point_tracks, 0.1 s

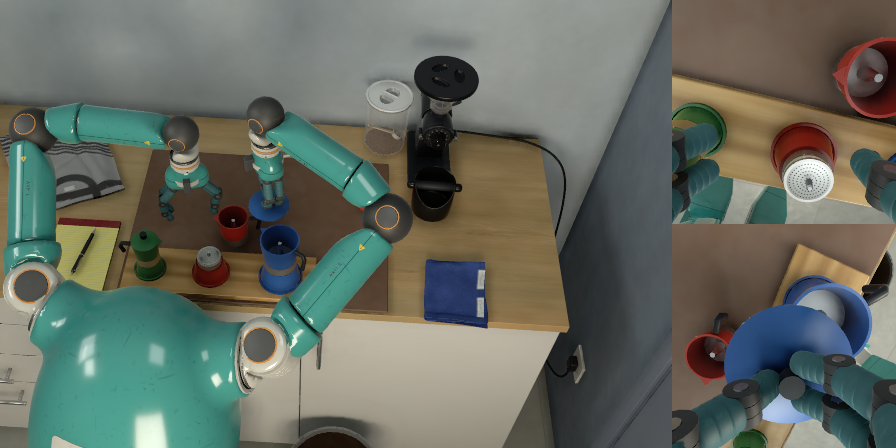R -143 -59 1694, -4 61 79, 39 74 -55, 4, tips 0 -10 145, 12 12 146, -12 11 146. L -319 -32 1781, -5 63 78, 99 -8 12, 78, tips 0 48 145, 12 -47 147, -12 -47 147. Base. Camera 1551, 4 -62 -78
0: (265.9, 156.2, 1.599)
1: (265.2, 190.8, 1.701)
2: (269.2, 199.1, 1.687)
3: (0.000, -0.010, 0.145)
4: (0.012, 0.012, 0.146)
5: (-0.012, 0.011, 0.146)
10: (185.5, 171.7, 1.688)
11: (213.1, 207.0, 1.787)
12: (168.3, 210.2, 1.775)
13: (0.000, 0.048, 0.145)
14: (0.012, -0.047, 0.147)
15: (-0.012, -0.047, 0.147)
base: (0.000, 0.000, 0.000)

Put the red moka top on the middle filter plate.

0: (273.3, 172.0, 1.584)
1: (272.5, 207.2, 1.684)
2: (275.9, 214.1, 1.673)
3: (0.000, -0.005, 0.143)
4: (0.012, 0.007, 0.146)
5: (-0.012, 0.008, 0.145)
10: (193.8, 171.0, 1.698)
11: (219.5, 201.1, 1.806)
12: (177.4, 214.4, 1.777)
13: (0.000, 0.048, 0.146)
